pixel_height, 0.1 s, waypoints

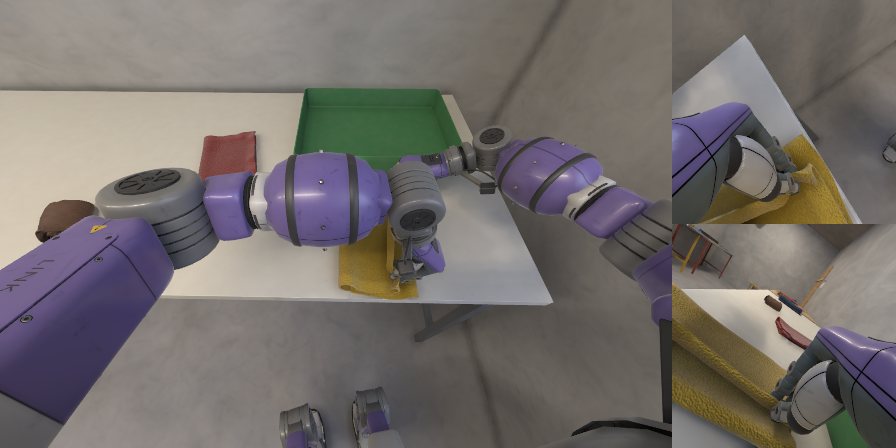R 142 451 392, -43 90 1, -90 -43 3, 1, tips 14 35 124, 21 51 126, 3 51 128, -13 47 122. L 127 449 181, -34 94 1, -94 -34 1, 0, tips 16 -38 125, 21 -52 126, 6 -50 125, -13 -47 121. Base. Head -12 56. Camera 486, 0 83 56, 100 0 0

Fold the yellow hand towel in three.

R393195034500500500499t507541478i497474487m503483490r500500500 L400275036499500498500t505455475i497528486m499510494r500500500 B500500500 E497499
